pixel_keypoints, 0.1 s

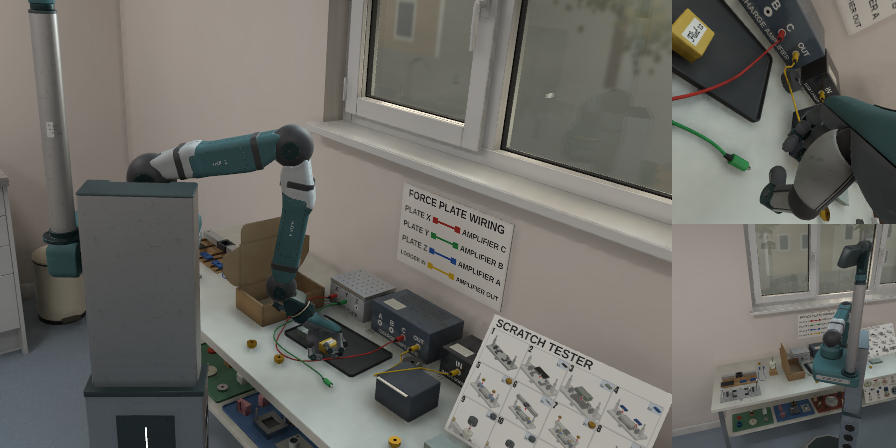R -21 351 1707, 6 100 7, 94 -7 32, 12, tips 18 28 106, 18 66 108, 7 44 74. Base. Camera 1012, 6 -93 -36

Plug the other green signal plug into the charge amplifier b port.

R487647500485717498494715497t500501500i500500500m500500500 B500500500
